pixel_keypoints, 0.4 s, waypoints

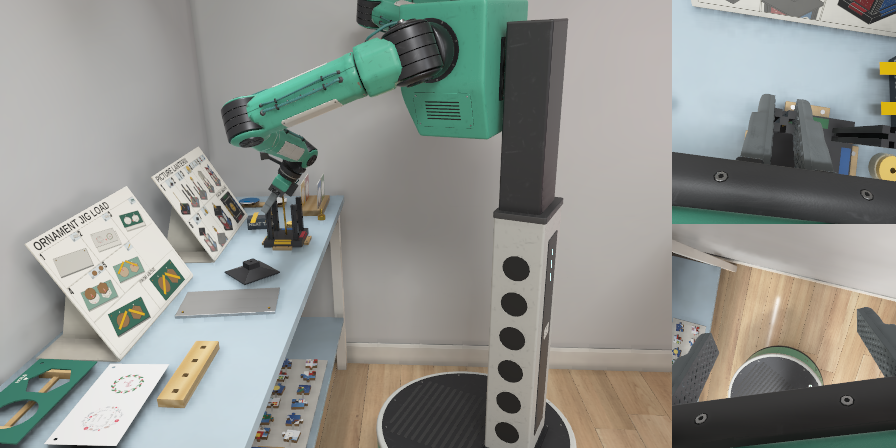R 464 -513 1912, -10 78 62, 96 -8 26, 110. L -212 -50 1717, -54 77 35, 13 -33 93, 15. Base. Camera 637, -5 -94 -33

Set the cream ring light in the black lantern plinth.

R644222500617274500651273500 L450430501432473505429480496 B500500500
